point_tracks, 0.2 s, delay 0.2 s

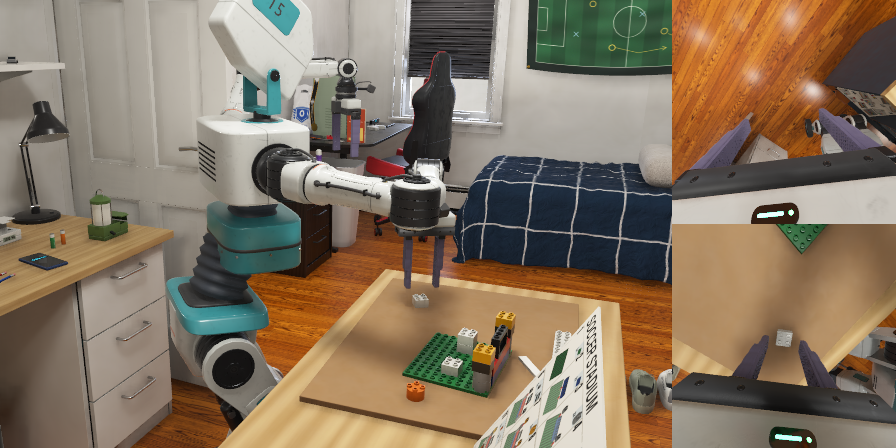R 200 135 1483, -2 96 28, -99 2 -14, 56. L 30 -242 2070, -1 96 28, 41 26 -87, 128. Base. Camera 610, 1 -96 -28
0: (423.5, 231.5, 1.450)
1: (436.5, 280.2, 1.488)
2: (404.7, 281.3, 1.477)
10: (344.8, 111.6, 2.036)
11: (354.1, 152.4, 2.005)
12: (334.8, 145.3, 2.135)
base: (0.000, 0.000, 0.000)

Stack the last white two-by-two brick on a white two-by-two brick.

0: (423.1, 235.5, 1.452)
1: (436.1, 283.9, 1.491)
2: (404.3, 285.1, 1.480)
10: (344.7, 111.6, 2.036)
11: (354.0, 152.5, 2.005)
12: (334.8, 145.3, 2.134)
